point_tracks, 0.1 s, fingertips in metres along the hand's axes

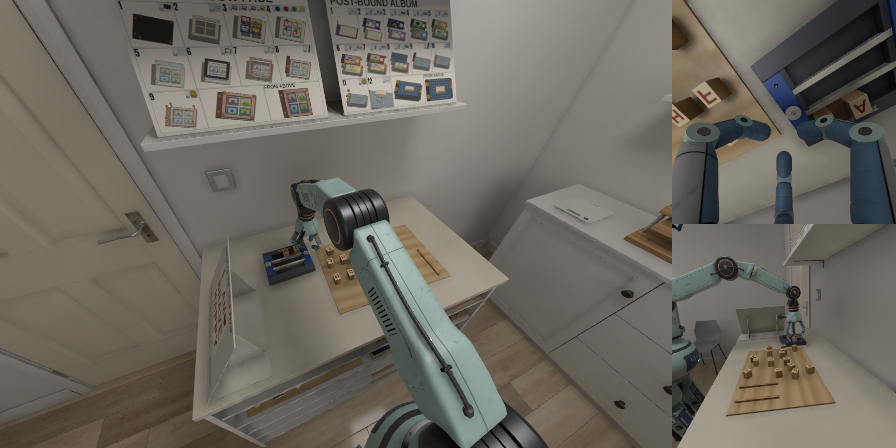R -107 85 900, -1 75 67, -76 -44 48, 33, tips 0 -24 132, 21 12 133, -21 13 133. Base. Camera 722, 0 -76 -65
0: (306.1, 221.7, 0.820)
1: (313.0, 247.4, 0.887)
2: (303.7, 241.0, 0.913)
3 thumb: (0.000, -0.024, 0.132)
4 index: (0.021, 0.012, 0.133)
5 middle: (-0.021, 0.013, 0.133)
base: (0.000, 0.000, 0.000)

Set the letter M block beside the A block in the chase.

0: (317.8, 221.2, 0.825)
1: (325.4, 245.2, 0.899)
2: (312.9, 242.4, 0.910)
3 thumb: (0.000, -0.025, 0.132)
5 middle: (-0.022, 0.013, 0.133)
